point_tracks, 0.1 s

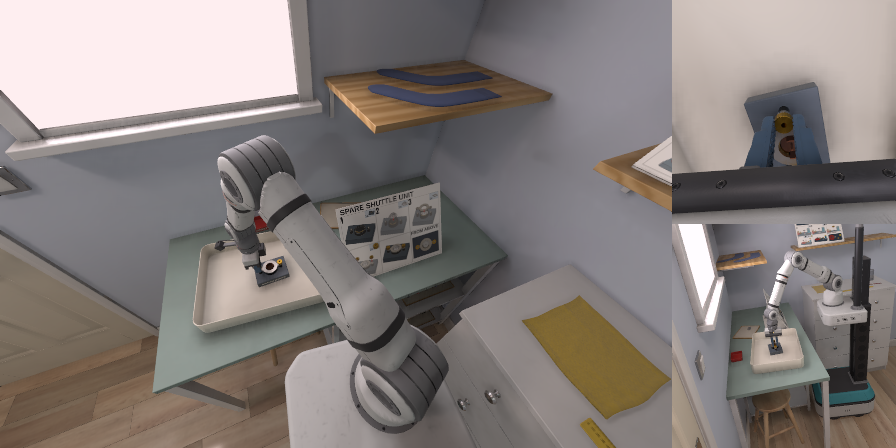R -286 156 874, -1 67 74, -23 -72 65, 18. Base. Head -14 48. Camera 828, 0 -67 -74
0: (248.6, 246.0, 0.785)
1: (257.3, 269.9, 0.862)
2: (257.1, 261.3, 0.886)
base: (0.000, 0.000, 0.000)
head: (-0.242, 0.837)

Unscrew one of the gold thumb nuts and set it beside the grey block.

0: (248.3, 246.0, 0.784)
1: (259.3, 268.2, 0.866)
2: (254.7, 262.7, 0.881)
head: (-0.241, 0.836)
